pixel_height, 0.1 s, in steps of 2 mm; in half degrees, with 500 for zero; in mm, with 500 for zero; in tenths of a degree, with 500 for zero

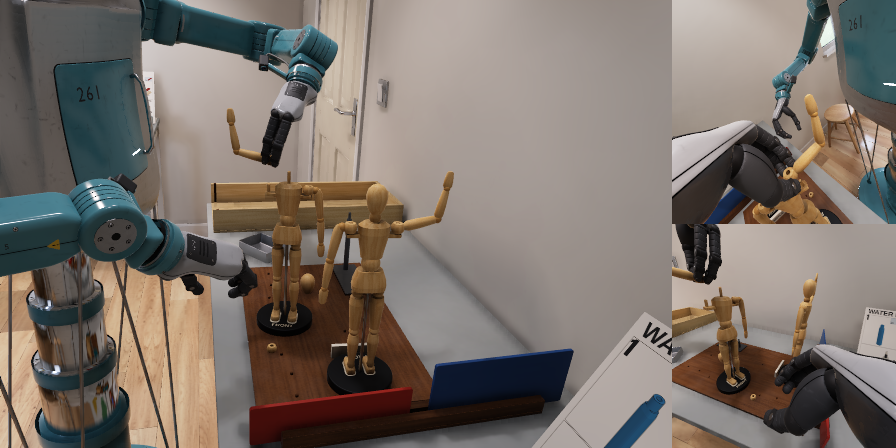R -148 350 623, -11 82 56, 98 0 19, 33, tips 15 23 125, 24 71 126, 6 71 125. L -99 216 860, -24 97 -6, 0 6 100, 13, tips 15 -31 124, 24 -59 125, 7 -59 125. Base. Camera 1333, 2 36 93, 100 -6 0

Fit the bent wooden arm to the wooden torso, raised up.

R215286491500500500501t500500500i500500500m500500500 L269167550499507501487t500489497i499505498m499506498 B500500500
